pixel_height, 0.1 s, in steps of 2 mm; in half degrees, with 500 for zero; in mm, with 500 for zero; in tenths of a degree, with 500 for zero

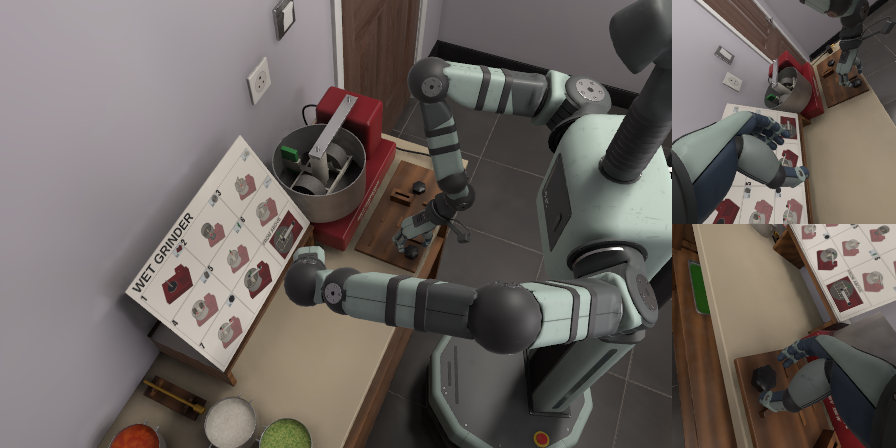R 150 1224 740, 1 100 0, -99 1 -12, 46, tips 12 10 104, 20 68 105, 6 68 105, -8 34 55. L -70 939 497, -1 100 0, 9 1 -100, 45, tips 12 -11 104, 18 -68 106, 3 -68 105, -10 -69 102. Base. Camera 2085, -3 83 55, 100 4 0

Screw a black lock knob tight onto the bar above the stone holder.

R411248422500500500501t500500500i500500500m500500500r500500500 L316279573t500500500i500500500m501500500r500500500 B500500500
